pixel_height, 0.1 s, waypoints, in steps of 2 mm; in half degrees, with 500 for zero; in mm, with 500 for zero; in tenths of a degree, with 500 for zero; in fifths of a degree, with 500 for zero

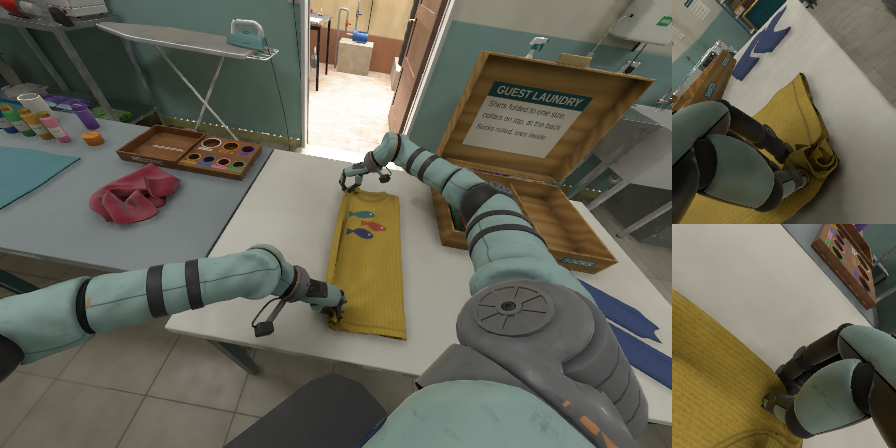R 97 488 579, 0 100 0, -96 0 28, 0, tips 16 39 101, 18 51 105, 6 49 105. L 41 489 173, 21 98 -3, -97 21 -9, 0, tips 16 -37 103, 18 -50 106, 2 -43 104. Base. Head -34 40. Camera 1312, 8 75 65, 99 -10 0

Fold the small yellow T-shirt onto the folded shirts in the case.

R348189413500500500500t503530480i498474485m498488494 L329311412t503465476i498530483m503509494 E503501
